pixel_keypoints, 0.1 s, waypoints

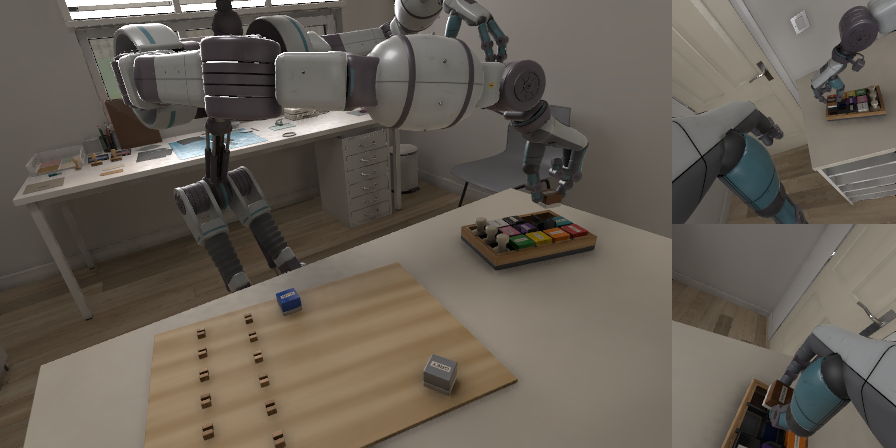R 436 -67 772, 13 89 44, 98 -18 7, 16, tips 21 32 153, 23 82 154, 9 55 81. L 341 -415 981, 10 89 45, -70 -26 67, 119, tips 22 14 152, 30 -130 154, 6 -130 154. Camera 425, -10 -89 -44

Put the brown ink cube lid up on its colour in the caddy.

R719373524707459524716456524t501506499i501495499m500500500 L633181501606260501656259501
